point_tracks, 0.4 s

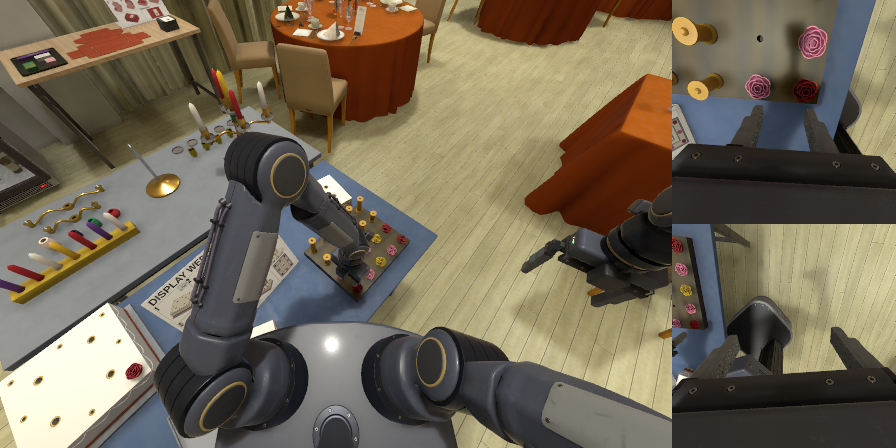R 431 112 465, 0 56 83, 84 45 -31, 110. L 41 169 784, 0 56 83, 72 58 -39, 49. Base. Head -1 56. Camera 829, 0 -56 -83
0: (622.7, 252.9, 0.365)
1: (524.5, 264.4, 0.485)
2: (601.2, 300.6, 0.445)
10: (349.5, 259.2, 0.685)
11: (355.7, 282.7, 0.771)
12: (339.8, 268.6, 0.798)
base: (0.000, 0.000, 0.000)
head: (-0.026, 0.977)

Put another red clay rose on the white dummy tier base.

0: (622.5, 252.9, 0.365)
1: (524.3, 264.4, 0.485)
2: (601.0, 300.6, 0.445)
10: (360.9, 265.6, 0.694)
11: (365.8, 288.3, 0.779)
12: (350.0, 274.0, 0.807)
